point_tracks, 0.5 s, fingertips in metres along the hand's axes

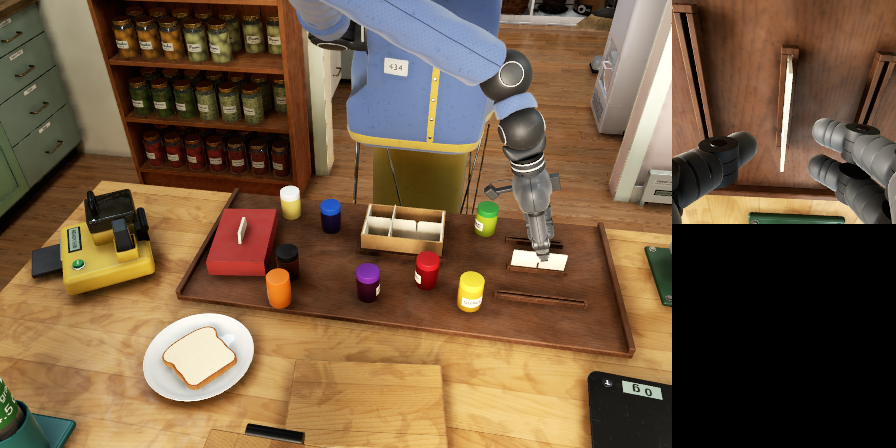R 411 34 1155, 33 77 55, 19 -62 76, 40, tips 0 -32 177, 15 31 178, -15 31 178. Base. Camera 1714, -3 -78 -62
0: (532.0, 192.2, 1.089)
1: (541.8, 249.9, 1.132)
2: (539.4, 230.5, 1.178)
3 thumb: (0.000, -0.032, 0.177)
4 index: (0.015, 0.031, 0.178)
5 middle: (-0.015, 0.031, 0.178)
base: (0.000, 0.000, 0.000)

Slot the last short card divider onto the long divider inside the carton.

0: (531.1, 196.4, 1.098)
1: (540.6, 250.0, 1.149)
2: (539.1, 237.9, 1.177)
3 thumb: (0.000, -0.020, 0.177)
4 index: (0.015, 0.018, 0.178)
5 middle: (-0.015, 0.018, 0.178)
